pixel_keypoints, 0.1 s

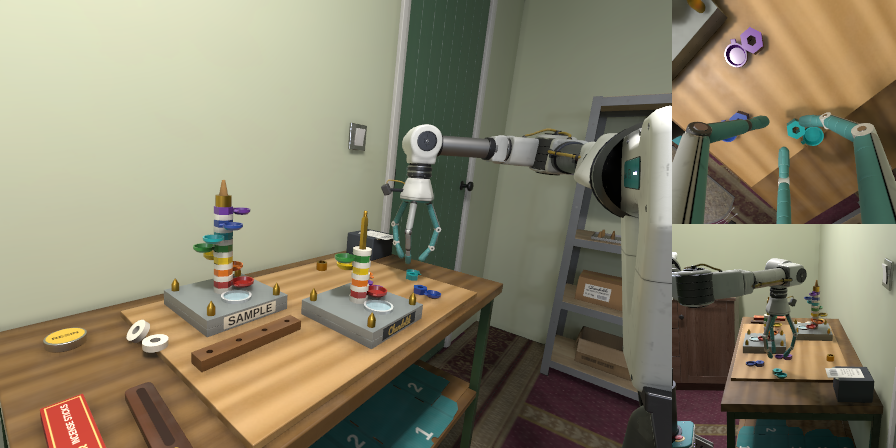R 193 85 879, -7 98 17, 39 -14 91, 45, tips 0 -29 200, 25 15 200, -25 15 200. Base. Camera 310, 7 -98 -18

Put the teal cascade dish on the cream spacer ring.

R581493529573563534578555524i500500500m500500500 B500500500
